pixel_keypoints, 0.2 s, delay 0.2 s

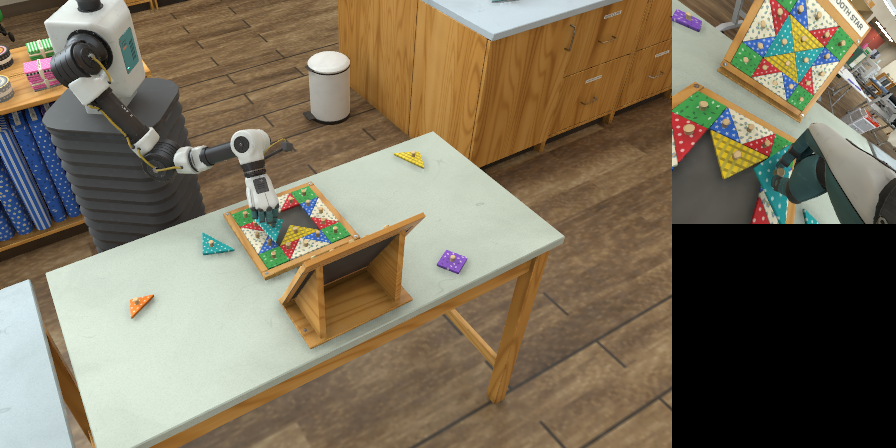R -175 -7 1640, 3 74 67, 36 62 -70, 4, tips 15 29 125, 16 53 126, 7 44 66, -10 41 60, -21 41 53. Base. Camera 1182, -2 -74 -68

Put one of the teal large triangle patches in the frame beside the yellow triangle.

R436440527439487524441492527t502509498i500497498m500501500r499501499l501500501 B500500500
